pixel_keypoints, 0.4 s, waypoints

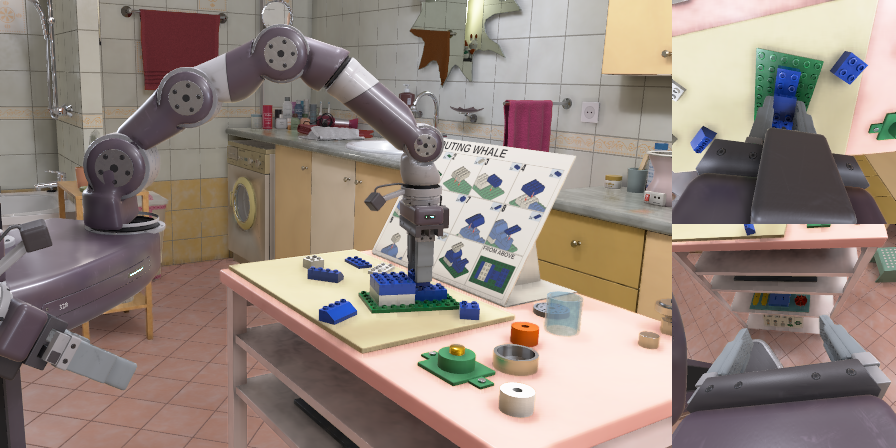R -255 144 723, 58 46 67, 71 12 -69, 94. L 146 83 1187, 1 98 21, 19 21 -96, 30. Base. Camera 391, 2 -98 -21

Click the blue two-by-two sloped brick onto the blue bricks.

R159638500 L582475501585581505578571497 B500500500
